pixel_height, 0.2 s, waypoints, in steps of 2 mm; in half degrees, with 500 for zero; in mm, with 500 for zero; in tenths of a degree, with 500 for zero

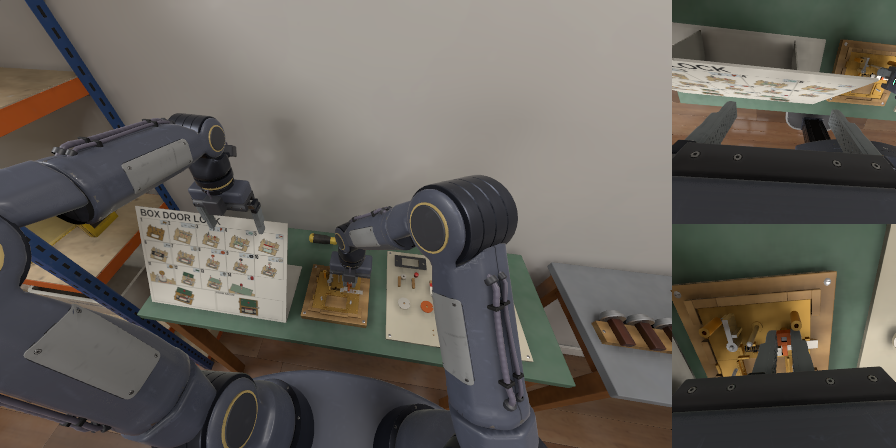R 41 678 375, 0 100 0, 99 0 -14, 15. L -233 437 390, 0 100 0, 99 0 -14, 110. Base. Camera 1589, 0 74 67, 100 0 0

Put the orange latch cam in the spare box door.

R349282454500500500493 L235224576500500500500 B500500500
